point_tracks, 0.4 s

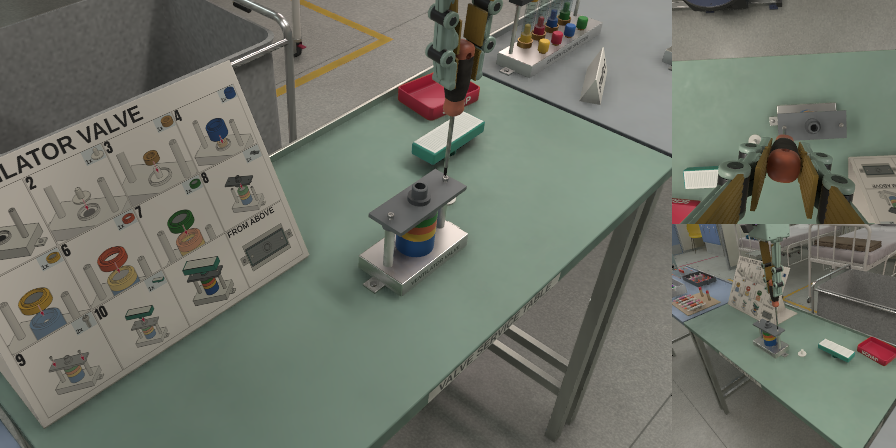R 154 -202 905, 0 75 66, -83 37 -42, 31. Camera 736, 0 -75 -66
0: (469.8, -32.3, 0.826)
1: (473.0, 56.5, 0.916)
2: (442.5, 67.5, 0.894)

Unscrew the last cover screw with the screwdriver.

0: (470.2, -32.3, 0.825)
1: (466.2, 62.3, 0.903)
2: (450.2, 61.6, 0.905)
